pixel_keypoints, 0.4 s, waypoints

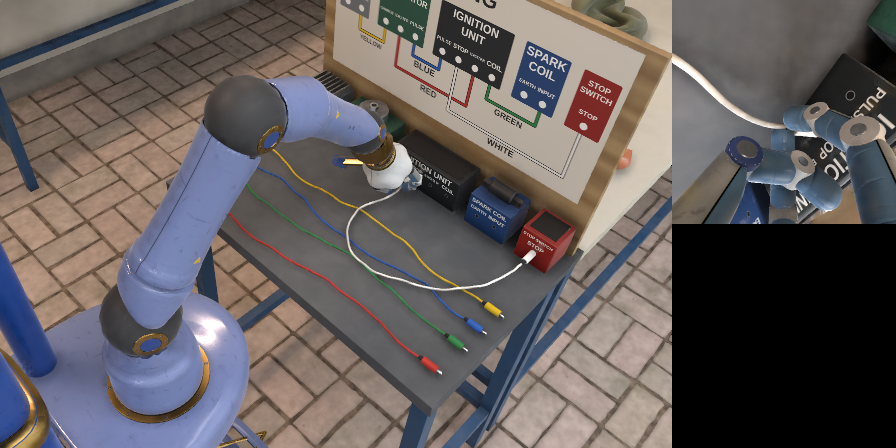R 128 -75 1280, 34 30 89, 61 -79 3, 15, tips 0 28 100, 10 3 145, -7 3 145. Base. Camera 910, 5 -68 -73

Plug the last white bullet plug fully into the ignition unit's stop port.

R547406501556454501571426501t500500500i509505498m496508500 B500500500
